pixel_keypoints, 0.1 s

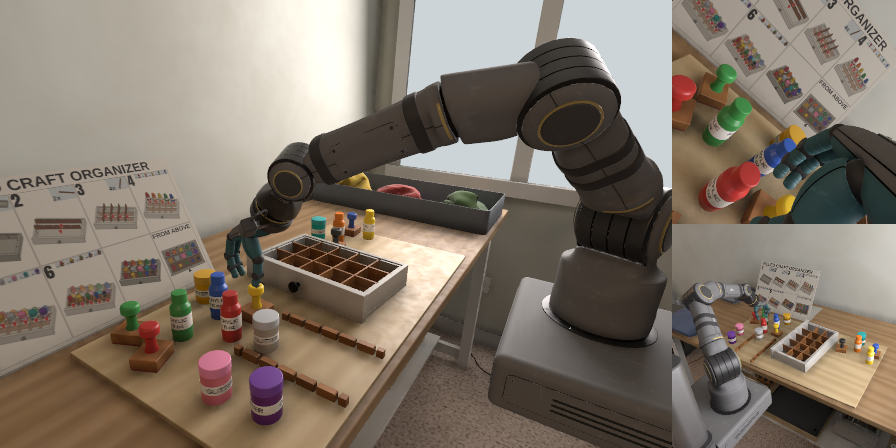R -148 85 635, -4 95 32, -75 -24 62, 36, tips 13 15 104, 18 64 105, 4 64 105. Base. Camera 421, 4 -95 -32

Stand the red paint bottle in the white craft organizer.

R407471502419583504401568499t499500500i500500500m500500500 B524516500
